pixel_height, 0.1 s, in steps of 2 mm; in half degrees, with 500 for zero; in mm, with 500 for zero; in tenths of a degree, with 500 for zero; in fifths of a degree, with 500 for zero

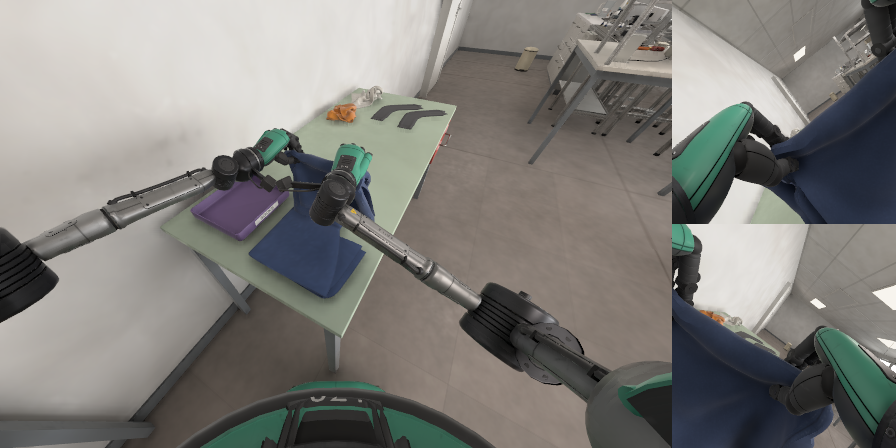R 36 335 486, 20 73 65, 23 -68 70, 3, tips 15 30 124, 21 49 125, 4 48 125, -13 47 122, -28 87 110. L -106 341 566, 42 68 60, -38 73 -56, 4, tips 16 -33 125, 21 -51 126, 6 -52 126, -13 -49 122, -28 -49 109. Base. Head 0 46. Camera 1389, 0 75 66, 100 0 0

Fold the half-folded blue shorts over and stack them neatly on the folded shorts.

R354162528500500500497t506544476i497475486m501487493r500500500l500501500 L302148525500500500496t506453474i497527486m498514492r501501499l500500500 B500500500 E500500
